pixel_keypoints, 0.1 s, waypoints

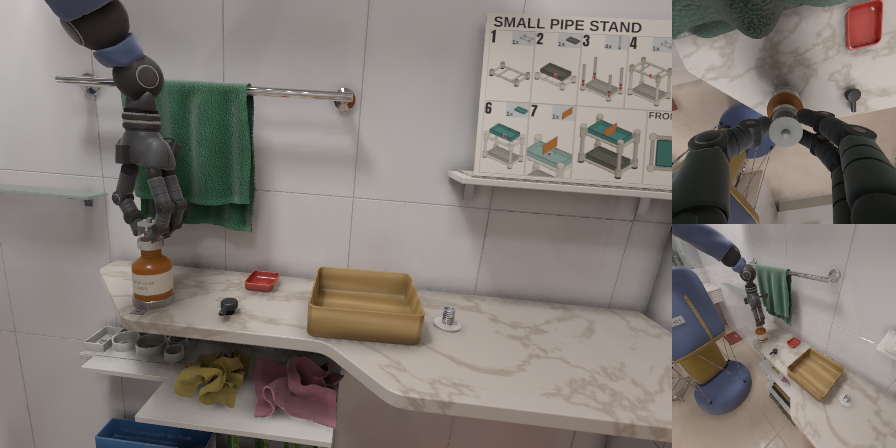R -351 6 674, -7 97 25, 93 15 -33, 30, tips 0 -27 176, 15 26 178, -15 26 178. Camera 345, 7 -97 -25

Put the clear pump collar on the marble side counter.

R308382489305478486320482492t500511496i500490497m500490497
